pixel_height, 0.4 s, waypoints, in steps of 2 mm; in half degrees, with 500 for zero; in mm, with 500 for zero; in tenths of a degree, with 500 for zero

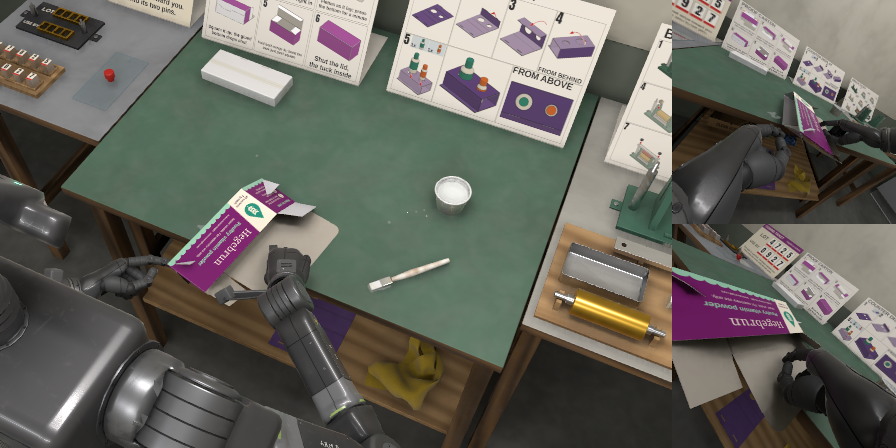R -93 1182 726, -6 98 21, 1 -21 98, 0, tips 32 78 95, 29 109 122, 5 40 64, -10 38 59, -22 37 54. L -315 1157 682, 88 42 -22, -23 -2 -97, 0, tips 33 -78 94, 29 -110 121, 5 -40 64, -10 -38 58, -22 -37 55. Base. Camera 1976, 1 81 59, 100 -1 0

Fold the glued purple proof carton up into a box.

R278283395498500500500t500500501i501499501m500500500r500500500l500500500 L151311401510507486500t500501500i500500500m500501500r500500500l500500501
